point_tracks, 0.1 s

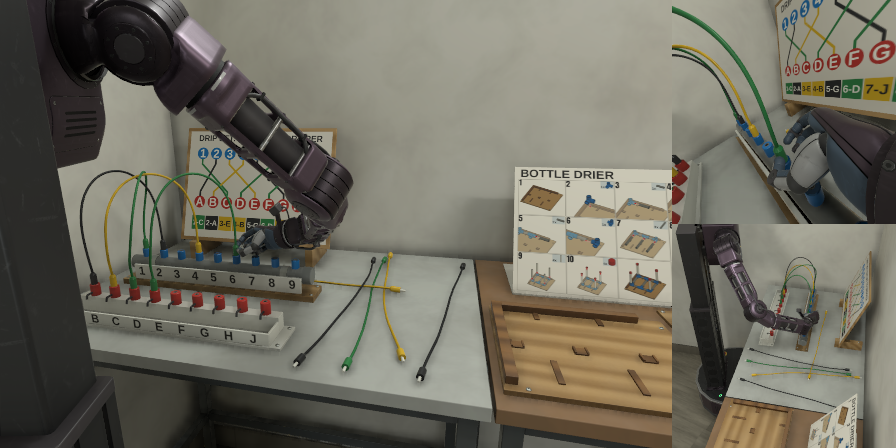R -231 61 1003, -84 54 -9, -30 -31 90, 11, tips 15 23 90, 15 57 92, 5 37 62, -9 34 55, -18 33 50. Base. Camera 420, -1 -96 -27
0: (279.0, 221.6, 1.014)
1: (235.4, 252.1, 0.989)
2: (234.1, 247.1, 1.017)
3: (0.015, 0.023, 0.090)
4: (0.015, 0.057, 0.092)
5: (0.005, 0.037, 0.062)
6: (-0.009, 0.034, 0.055)
7: (-0.018, 0.033, 0.050)
base: (0.000, 0.000, 0.000)

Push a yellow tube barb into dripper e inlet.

0: (287.7, 212.3, 1.015)
1: (244.8, 243.2, 0.990)
2: (243.3, 238.5, 1.019)
3: (0.015, 0.022, 0.090)
4: (0.015, 0.057, 0.091)
5: (0.005, 0.036, 0.061)
